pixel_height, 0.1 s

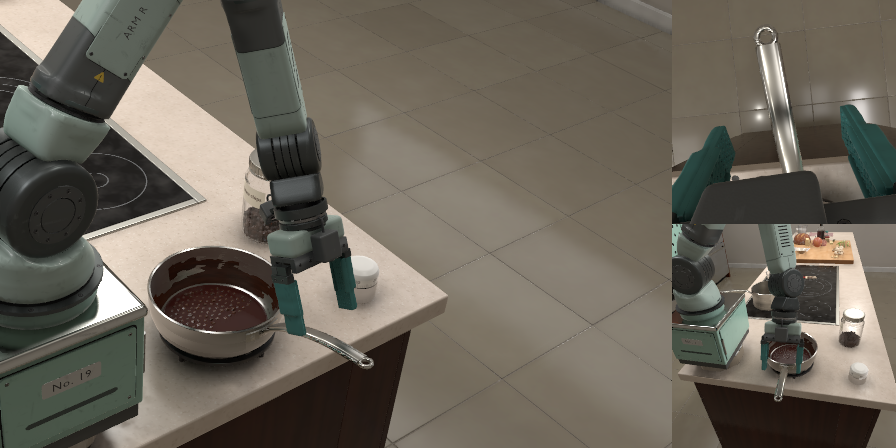R 87 825 995, 30 89 -34, -71 -3 -70, 84. Camera 1003, 7 56 82, 99 -13 0

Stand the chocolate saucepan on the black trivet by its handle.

R322311178
